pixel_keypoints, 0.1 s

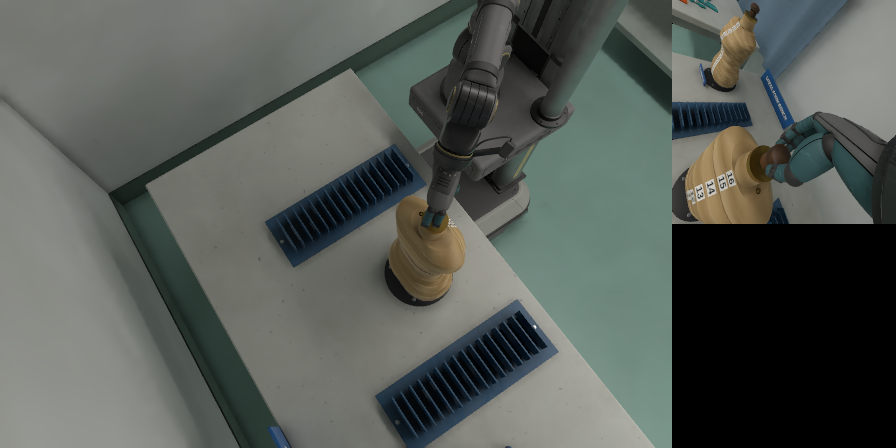R 184 -21 959, 7 35 93, -46 84 -29, 24, tips 12 21 104, 18 57 105, 3 58 106. Base. Camera 1302, -6 -36 -93

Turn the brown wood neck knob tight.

R610440499607476494594488503t504527491i499482494m501489496 B500500500
